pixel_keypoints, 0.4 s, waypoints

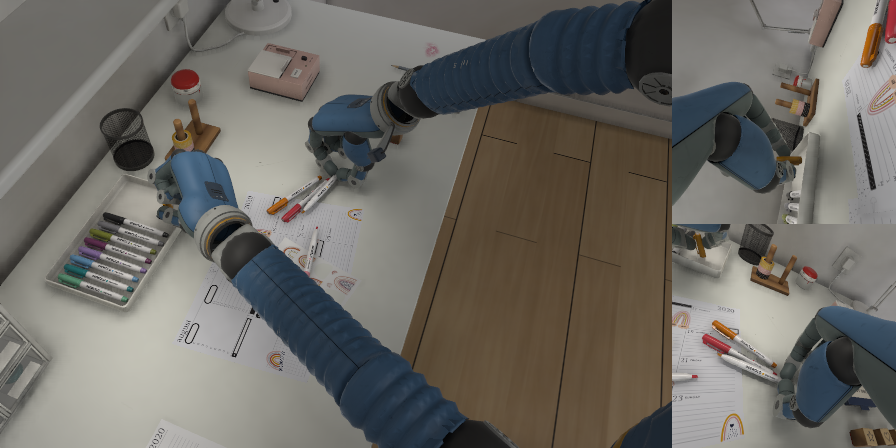R 5 -101 1167, -3 60 80, -76 -53 37, 0, tips 30 62 176, 33 86 179, 11 72 101, -19 69 90. L -309 -39 1062, -73 16 67, 2 98 -21, 0, tips 27 -57 198, 29 -94 200, 11 -72 101, -19 -69 90. Camera 897, 1 -59 -81

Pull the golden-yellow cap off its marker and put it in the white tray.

R504364504505431504498424504t502514494i503486492m500500500r500500500 L370454509332479508332464507t502487496i502513496m500500500r500500500
